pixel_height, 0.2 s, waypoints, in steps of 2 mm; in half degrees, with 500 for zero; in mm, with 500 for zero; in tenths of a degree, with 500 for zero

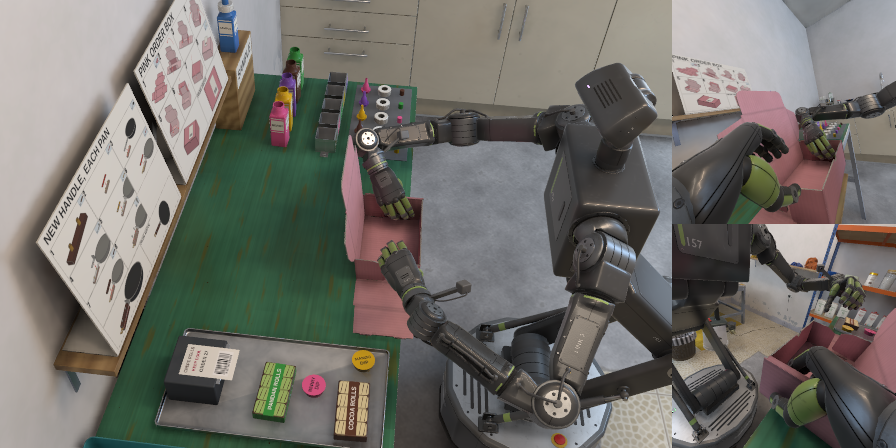R 217 1329 1333, 48 87 -11, 15 -20 -97, 6, tips 21 34 122, 21 58 125, 5 53 120, -13 47 112, -22 44 103. L 186 1226 1070, 10 65 76, 51 62 -60, 47, tips 15 -16 124, 21 -77 125, 4 -78 125, -13 -78 121, -28 -80 109. Base. Camera 2160, 1 72 69, 100 -2 0

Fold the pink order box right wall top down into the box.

R408214407500501494501t499501500i500501500m500501500r500502501l500502500 L405259467500500500501t500500500i500501500m500500500r500500500l500500500 B500500500
